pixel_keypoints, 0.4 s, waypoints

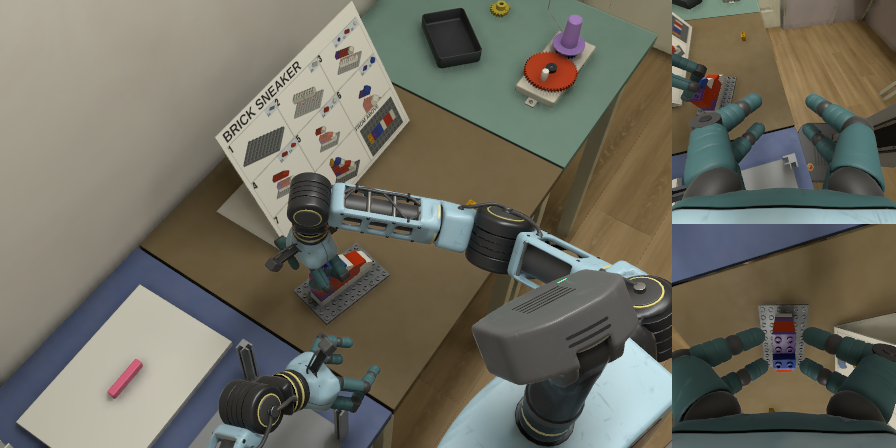R -42 87 1545, 0 56 83, -66 -62 42, 32, tips 19 -24 109, 19 24 109, -19 24 109, -19 -24 109. L 27 218 1344, 64 -13 76, 65 62 -44, 44, tips 19 30 131, 19 -30 131, -19 -31 131, -19 30 131. Base. Camera 1446, -2 -56 -83

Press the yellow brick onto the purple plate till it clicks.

R474510493484579494467554493t500500500i500500500m500500500r500500500 L465741500531733499502687501t500500500i500500500m500499500r500500500 B500500500
